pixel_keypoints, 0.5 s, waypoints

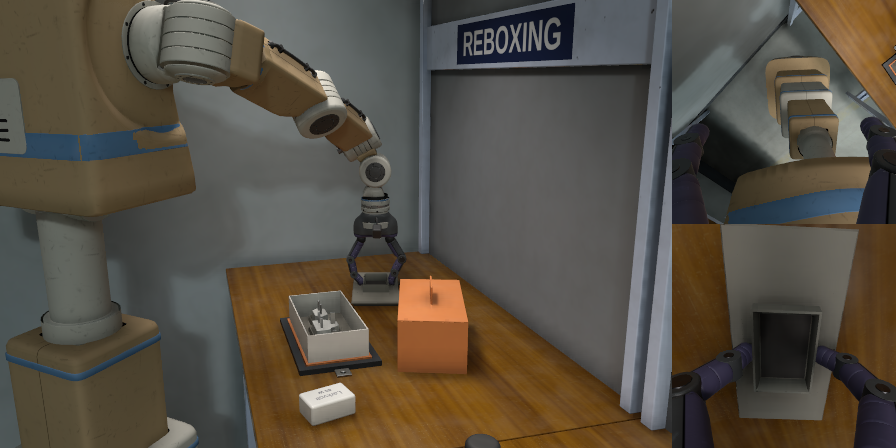R 86 117 1333, 2 97 24, -100 1 6, 49, tips 0 -33 146, 0 33 146. L -401 -255 1238, 2 97 23, 88 9 -47, 126, tips 0 75 146, 0 -74 147. Base. Camera 459, -2 -97 -24

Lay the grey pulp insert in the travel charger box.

R533461469547545469522545469t500509498i500486497 L294215500327308500274309500 B500500500
